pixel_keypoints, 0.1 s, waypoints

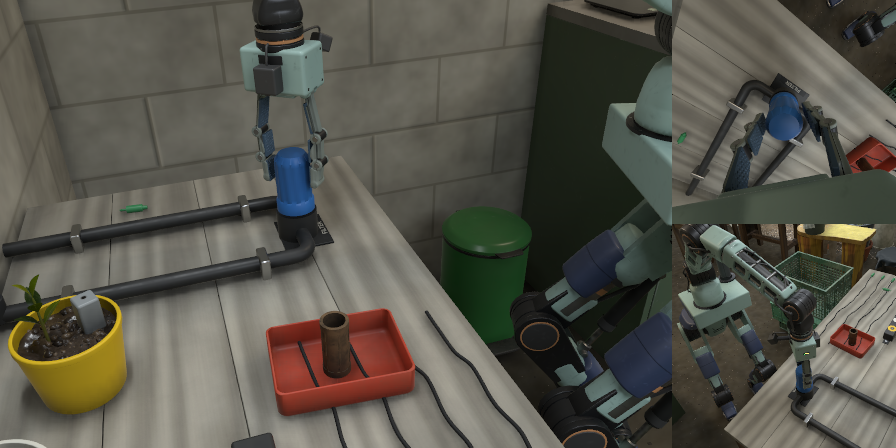R -64 -81 895, 5 86 51, 91 17 -37, 64. Base. Camera 497, -5 -86 -51

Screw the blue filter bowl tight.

R448298500428424473484410528 B500500500
